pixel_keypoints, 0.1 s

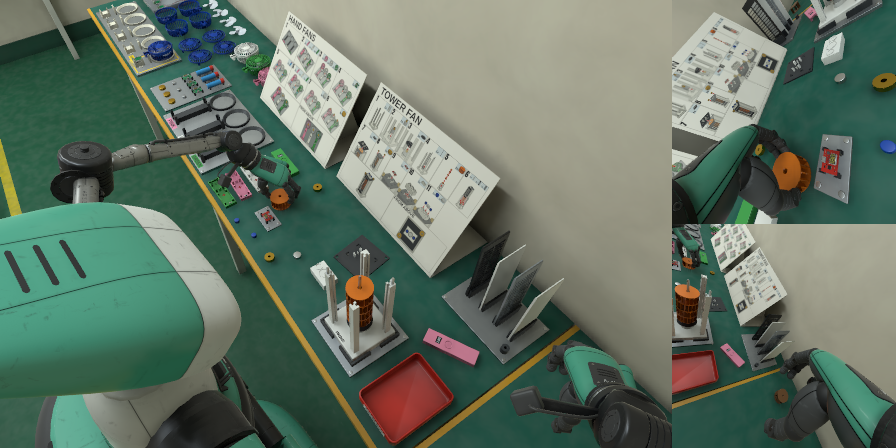R 306 233 631, 4 61 79, 29 -77 58, 66, tips 15 6 124, 24 87 125, 7 87 125, -10 40 66, -21 39 60. L -155 -76 1277, 7 51 86, -98 -14 16, 48, tips 15 -14 124, 24 -77 125, 6 -78 125, -10 -41 58, -22 -41 52. Base. Camera 985, -4 -61 -79

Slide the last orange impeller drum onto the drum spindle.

R756703500720803498721706502t500499500i500500500l500500500 L436414494434452494452456496t501486498i499508499m500509498r500500500l500500500 B500500500
